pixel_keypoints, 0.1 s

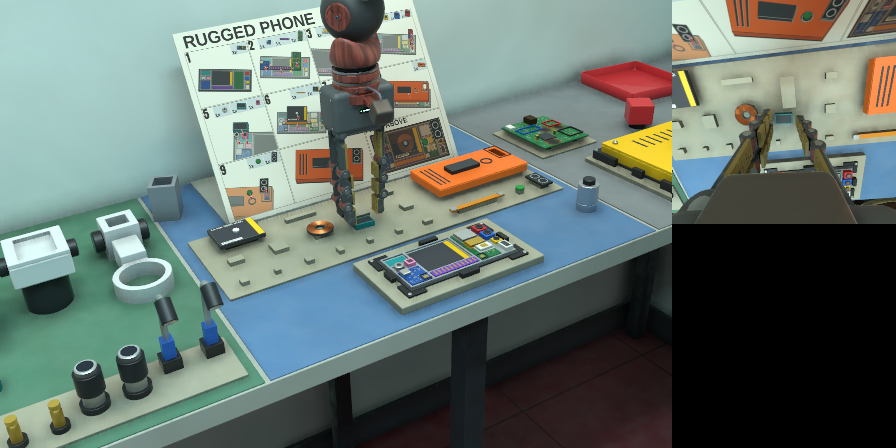R 38 -31 1097, 6 87 48, 91 -25 34, 38. Camera 545, -6 -87 -48

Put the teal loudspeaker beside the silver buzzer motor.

R521354501
